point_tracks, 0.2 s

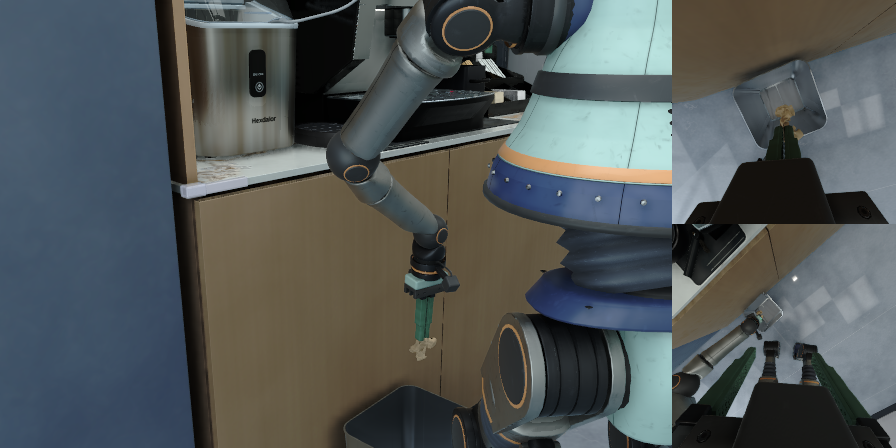R 328 -328 1150, 1 96 28, 100 -1 -1, 80. L 178 227 1289, -2 93 36, 86 -17 48, 2. Camera 1079, -1 -96 -28
0: (517.1, -24.4, 1.116)
1: (485.4, 45.7, 1.150)
2: (539.8, 45.0, 1.149)
10: (425.4, 280.4, 1.245)
11: (425.5, 331.3, 1.294)
12: (417.0, 334.0, 1.283)

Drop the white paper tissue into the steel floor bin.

0: (517.2, -24.4, 1.116)
1: (485.5, 45.7, 1.150)
2: (539.9, 45.0, 1.149)
10: (425.0, 280.6, 1.246)
11: (432.7, 329.1, 1.304)
12: (408.9, 336.6, 1.274)
